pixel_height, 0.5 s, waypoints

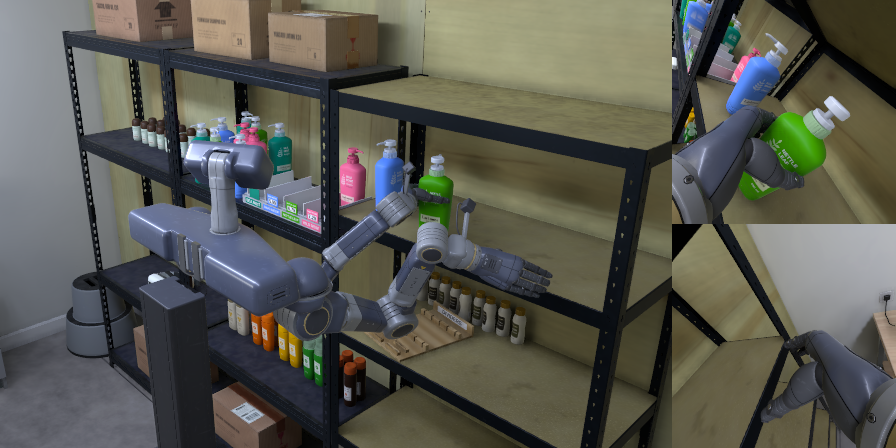R 418 650 1370, 63 48 62, 70 0 -71, 96, tips 15 -12 123, 21 106 124, 4 106 126, -12 106 122, -28 105 102. L 268 605 1744, 86 22 46, 47 0 -88, 82, tips 15 1 125, 20 -97 126, 4 -96 125, -13 -96 121, -28 -96 107. Base. Camera 1139, 0 37 93, 100 0 0

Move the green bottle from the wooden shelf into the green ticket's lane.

R522268488t500500500i500501500m500500500r500501500l500501499 L433192541500500500484t502455495i500521502m500511500r500507501l500501500 B500500500
